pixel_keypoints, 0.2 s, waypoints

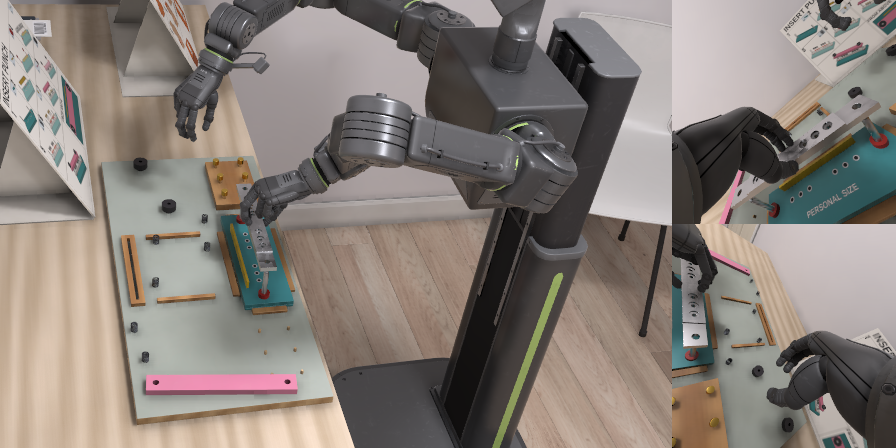R -255 -174 1826, -13 77 62, -57 45 -69, 30, tips 12 18 104, 20 60 105, 5 60 105, -9 33 55, -18 33 50. L -138 -10 1737, -42 75 50, 86 17 48, 19, tips 11 -23 104, 20 -54 105, 5 -56 106, -8 -36 47, -18 -35 42. Base. Camera 1208, 14 -77 -62

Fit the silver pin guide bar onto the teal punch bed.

R365275500372350501352368499t500500500i500501501m500501500r500500499l500500500 L448410499427491498415488502t502482494i498508497m500511495r500500500l501501501 B500500500
